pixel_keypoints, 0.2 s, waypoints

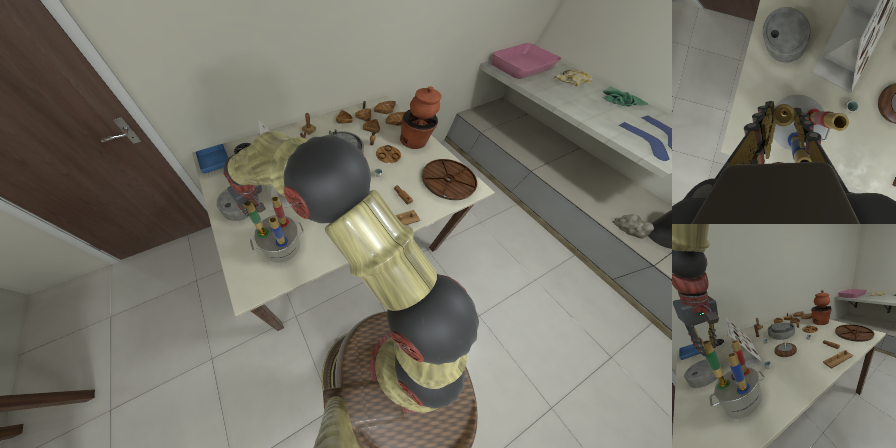R -324 -67 885, -25 27 93, 72 -59 37, 30. Camera 1825, 0 -53 -85

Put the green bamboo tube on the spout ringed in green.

R410455507412476512416471500
